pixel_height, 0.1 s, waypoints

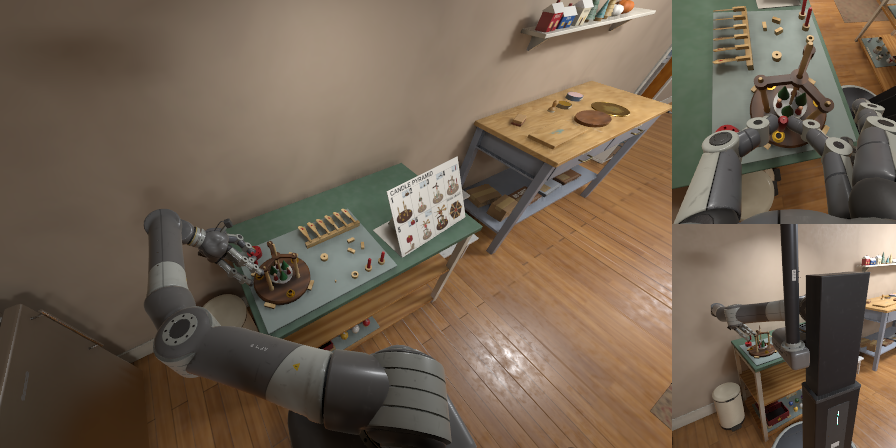R -298 771 567, 66 72 18, 30 -4 -95, 9, tips 0 -19 175, 30 97 176, 0 13 178, -30 94 176. Base. Camera 950, 0 73 68, 100 0 0

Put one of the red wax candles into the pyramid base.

R251262135500496501491t500508497i500501500m500486494r500500500 B501500500
